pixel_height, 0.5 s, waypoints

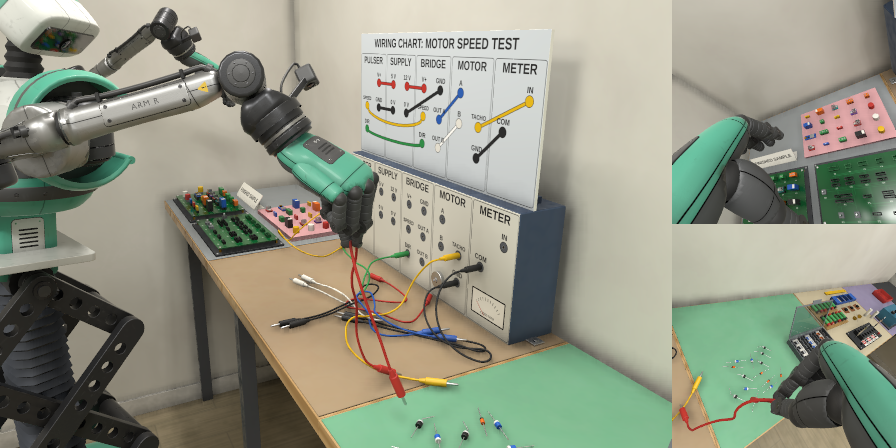R 17 228 649, 11 97 19, 88 0 -48, 0, tips 14 40 126, 17 51 126, 7 45 62, -10 43 56, -22 42 51. L -321 157 1489, 0 100 0, -70 0 -71, 96, tips 15 12 123, 21 -106 124, 4 -106 125, -13 -107 122, -28 -104 102. Base. Camera 510, 0 31 95, 100 1 0

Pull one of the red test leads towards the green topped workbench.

R335239279499499501500t503521492i504481492m500500500r500500500l500500500 L211103353 B500500500
